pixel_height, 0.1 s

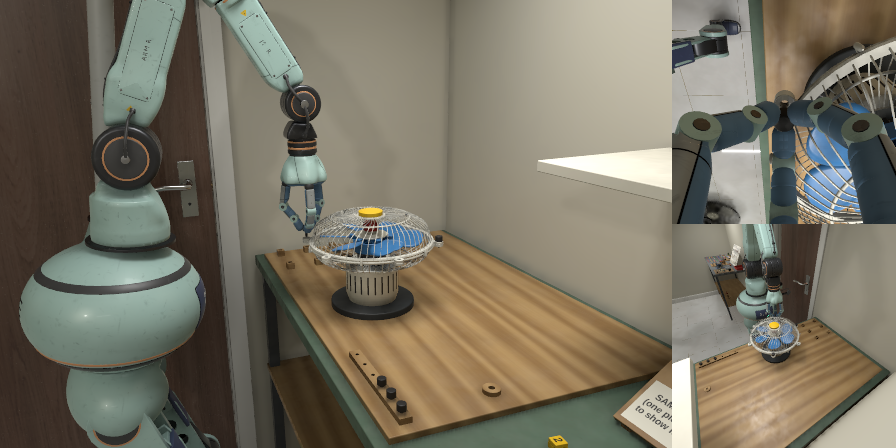R -75 311 1130, 0 100 0, 98 0 -19, 8, tips 0 -12 146, 10 6 146, -11 6 147. Base. Camera 494, -1 27 96, 100 3 0

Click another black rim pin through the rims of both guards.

R305227175500500500503t500518489i475487481m526485480
